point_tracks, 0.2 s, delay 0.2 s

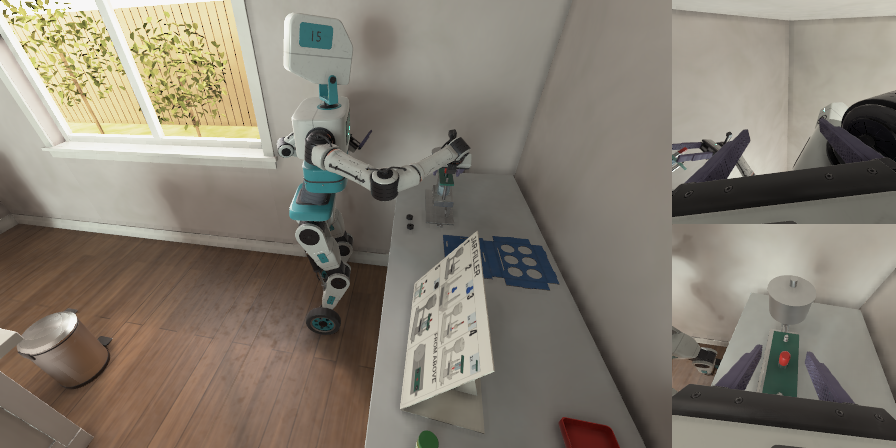R 461 -215 1269, 20 14 97, 97 8 -21, 80. L 107 -482 1461, 34 -33 -88, -79 -61 -8, 128. Base. Camera 823, -6 -80 -60
0: (450.1, 161.9, 1.153)
1: (432.8, 171.0, 1.280)
2: (457.8, 172.1, 1.259)
10: (347.9, 137.3, 1.566)
11: (345.2, 113.1, 1.455)
12: (369.3, 132.6, 1.466)
base: (0.000, 0.000, 0.000)

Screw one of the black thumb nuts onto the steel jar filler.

0: (447.6, 144.4, 1.117)
1: (434.6, 159.9, 1.236)
2: (450.7, 158.5, 1.225)
